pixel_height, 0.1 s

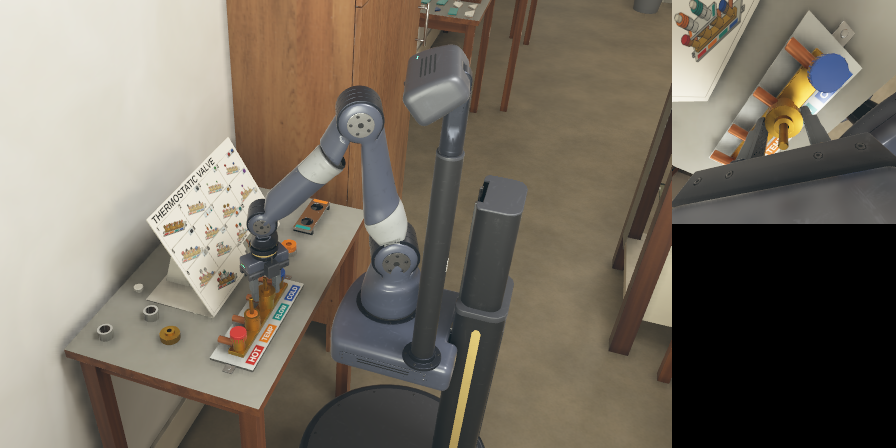R -144 1155 1287, 0 100 0, 81 0 58, 48. Base. Camera 1218, 2 59 81, 100 -3 0

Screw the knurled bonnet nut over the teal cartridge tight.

R265290063500558500489 B500500500
